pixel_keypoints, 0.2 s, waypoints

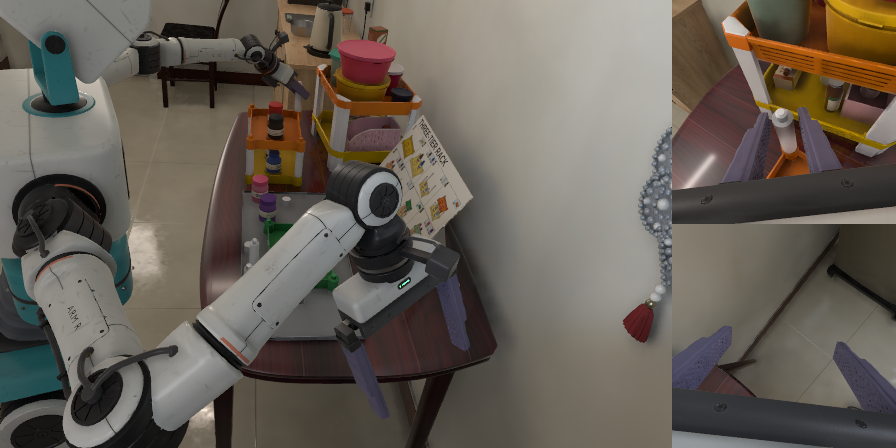R 106 183 659, 30 83 47, -78 50 -38, 128. L -112 -416 1668, 46 25 85, 71 48 -52, 35. Base. Camera 1626, 12 -81 -58

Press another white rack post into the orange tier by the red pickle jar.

R560608500 L444267494471300494459291494 B500500500
